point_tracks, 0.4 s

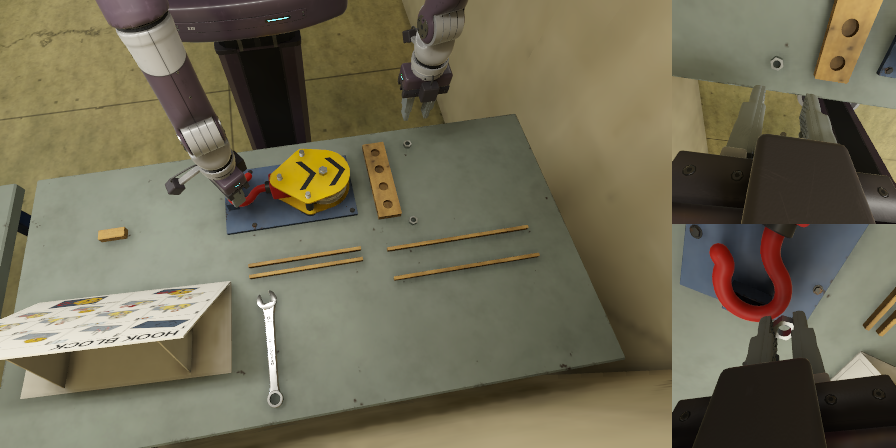R -223 -61 811, -1 40 92, 71 65 -28, 18. L 180 -255 836, 0 41 91, -99 13 -5, 35. Base. Camera 816, 0 -40 -92
0: (218.2, 165.9, 0.701)
1: (228.3, 190.0, 0.816)
2: (239.2, 200.8, 0.806)
10: (426.1, 68.6, 0.727)
11: (402.5, 111.8, 0.835)
12: (426.2, 109.0, 0.838)
base: (0.000, 0.000, 0.000)

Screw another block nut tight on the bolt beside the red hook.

0: (249.4, 141.2, 0.697)
1: (256.8, 173.4, 0.808)
2: (265.7, 174.4, 0.807)
10: (426.0, 68.5, 0.727)
11: (402.5, 111.8, 0.835)
12: (426.2, 109.0, 0.838)
